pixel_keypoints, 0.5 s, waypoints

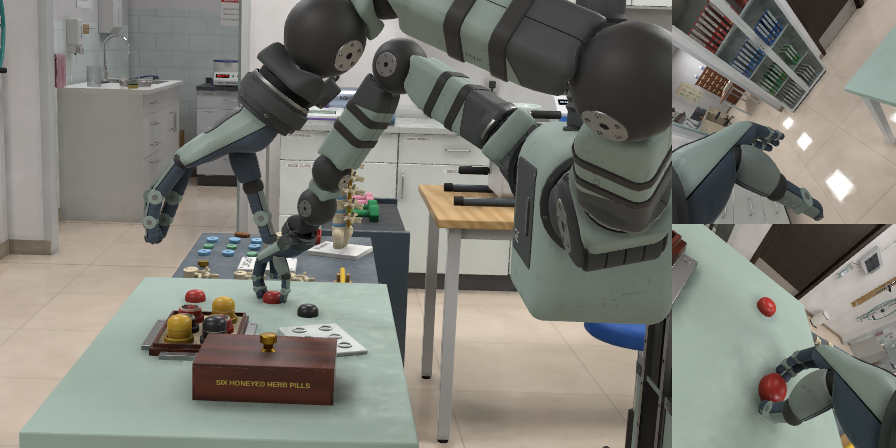R -117 130 1775, -1 98 19, -77 -13 63, 38, tips 13 14 105, 20 65 106, 5 62 106, -9 34 56. L -110 7 861, -3 98 19, 100 4 -3, 81, tips 13 10 103, 18 -89 104, 3 -89 105, -11 -90 102. Base. Camera 482, 3 -98 -19

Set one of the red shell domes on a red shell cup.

R434487494442585497426580491t500501500i500491500m500495499r500500500 L378310500 B500500500
